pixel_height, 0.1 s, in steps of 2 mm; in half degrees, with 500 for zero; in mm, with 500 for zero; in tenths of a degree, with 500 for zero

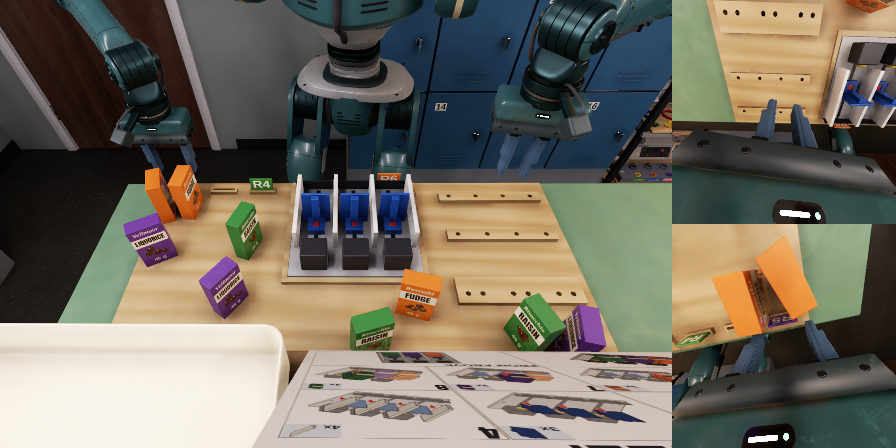R -325 513 590, 0 100 1, -100 0 1, 57. L 270 404 457, 0 100 0, -98 0 21, 21. Base. Camera 1447, -1 76 65, 100 1 0

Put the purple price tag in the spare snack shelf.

R176168463 B500500500
